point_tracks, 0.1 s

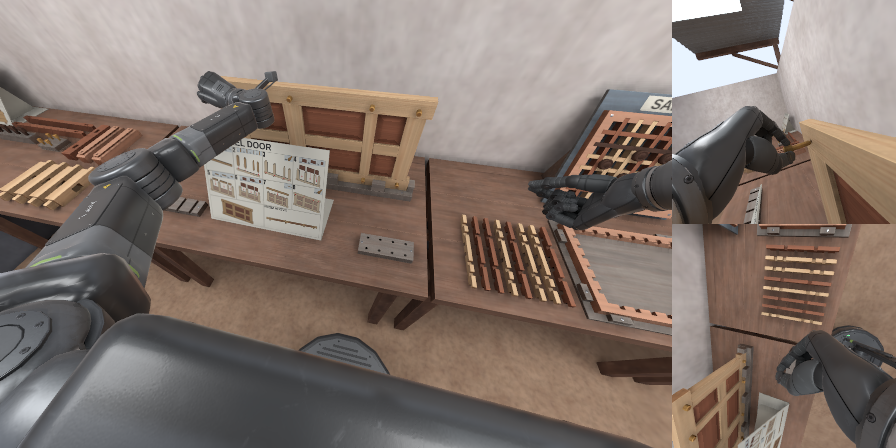R 389 -71 434, -56 -36 75, 48 59 65, 0, tips 15 42 123, 17 54 125, 6 44 68, -10 42 60, -22 40 55. L -354 -380 667, -50 -16 85, 69 52 50, 2, tips 16 -35 125, 16 -59 126, 6 -45 62, -10 -43 56, -22 -42 51. Base. Head 13 55. Camera 673, 0 -57 -82
0: (632.0, 204.7, 0.344)
1: (536.6, 182.4, 0.427)
2: (535.6, 189.6, 0.440)
3: (0.015, 0.042, 0.123)
4: (0.017, 0.054, 0.125)
5: (0.006, 0.044, 0.068)
6: (-0.010, 0.042, 0.060)
7: (-0.022, 0.040, 0.055)
10: (218.1, 79.6, 0.564)
11: (219.6, 98.2, 0.672)
12: (212.5, 92.2, 0.661)
13: (0.016, -0.035, 0.125)
14: (0.016, -0.059, 0.126)
15: (0.006, -0.045, 0.062)
16: (-0.010, -0.043, 0.056)
17: (-0.022, -0.042, 0.051)
base: (0.000, 0.000, 0.000)
head: (0.223, 0.958)

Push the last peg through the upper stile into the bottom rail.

0: (632.1, 204.8, 0.344)
1: (536.6, 182.5, 0.427)
2: (535.6, 189.6, 0.440)
3: (0.015, 0.046, 0.122)
4: (0.018, 0.052, 0.124)
7: (-0.021, 0.040, 0.055)
10: (219.3, 79.0, 0.567)
11: (220.3, 97.3, 0.675)
12: (213.9, 91.9, 0.665)
13: (0.017, -0.044, 0.123)
14: (0.018, -0.050, 0.123)
17: (-0.021, -0.041, 0.051)
